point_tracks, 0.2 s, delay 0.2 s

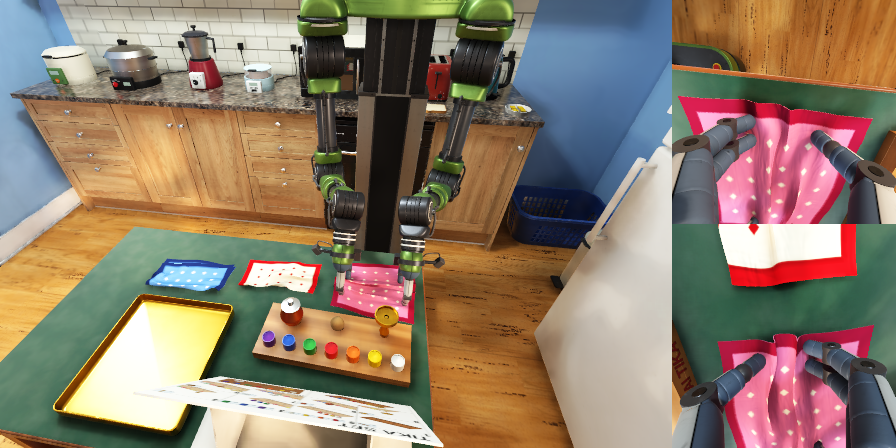R 19 167 933, 0 77 64, 16 -63 76, 41, tips 0 -29 144, 12 29 146, -12 30 146. L 191 183 911, 0 77 64, -14 63 -76, 59, tips 0 38 145, 12 -39 147, -12 -38 146. Base. Camera 1534, 0 -78 -63
0: (342.3, 251.6, 0.856)
1: (340.2, 290.1, 0.910)
2: (343.4, 273.7, 0.956)
3: (0.000, -0.029, 0.144)
4: (0.012, 0.029, 0.146)
5: (-0.012, 0.030, 0.146)
10: (409.8, 258.7, 0.834)
11: (403.9, 300.6, 0.881)
12: (403.4, 278.2, 0.941)
13: (0.000, 0.038, 0.145)
14: (0.012, -0.039, 0.147)
15: (-0.012, -0.038, 0.146)
base: (0.000, 0.000, 0.000)

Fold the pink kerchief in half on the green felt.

0: (342.1, 252.9, 0.854)
1: (339.5, 293.9, 0.901)
2: (343.6, 272.7, 0.960)
3: (0.000, -0.038, 0.146)
4: (0.012, 0.038, 0.147)
5: (-0.012, 0.035, 0.147)
10: (409.6, 261.4, 0.831)
11: (403.7, 300.3, 0.885)
12: (403.4, 282.5, 0.932)
13: (0.000, 0.027, 0.143)
14: (0.012, -0.030, 0.146)
15: (-0.012, -0.030, 0.145)
